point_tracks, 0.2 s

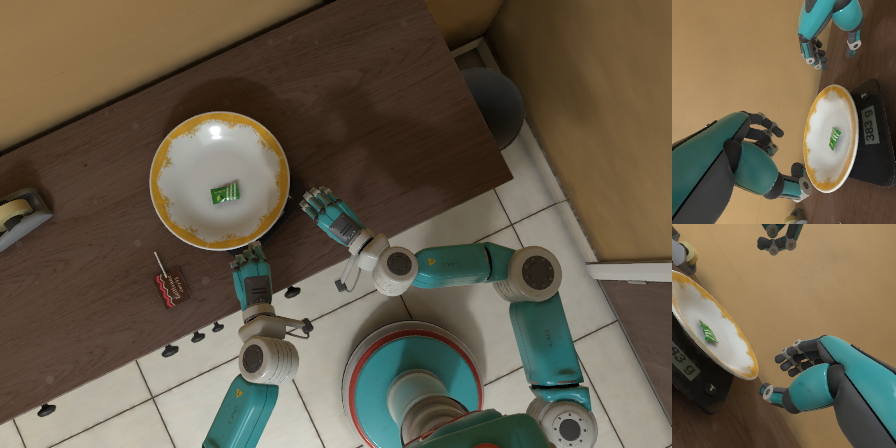R -36 -25 941, -49 -44 75, -57 -49 -66, 23, tips 10 15 82, 14 47 82, 2 47 83, -9 48 80, -18 49 72. L -126 55 892, -38 -33 86, -7 94 33, 20, tips 10 -10 72, 10 -51 73, 4 -29 49, -6 -27 43, -14 -25 39. Camera 1045, 0 -8 -100
0: (351.3, 242.9, 0.851)
1: (320.1, 213.6, 0.955)
2: (303.5, 199.4, 0.927)
3: (0.010, 0.015, 0.082)
4: (0.014, 0.047, 0.082)
5: (0.002, 0.047, 0.083)
6: (-0.009, 0.048, 0.080)
7: (-0.018, 0.049, 0.072)
10: (272.6, 296.5, 0.789)
11: (248.5, 273.1, 0.899)
12: (249.1, 247.7, 0.886)
13: (0.010, -0.010, 0.072)
14: (0.010, -0.051, 0.073)
15: (0.004, -0.029, 0.049)
16: (-0.006, -0.027, 0.043)
17: (-0.014, -0.025, 0.039)

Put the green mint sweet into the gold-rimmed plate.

0: (351.3, 243.0, 0.851)
1: (320.1, 213.7, 0.955)
2: (303.6, 199.5, 0.927)
3: (0.009, 0.015, 0.082)
4: (0.014, 0.048, 0.082)
10: (275.1, 301.9, 0.784)
11: (250.6, 278.0, 0.895)
12: (251.3, 252.5, 0.881)
13: (0.011, -0.010, 0.072)
17: (-0.013, -0.025, 0.039)
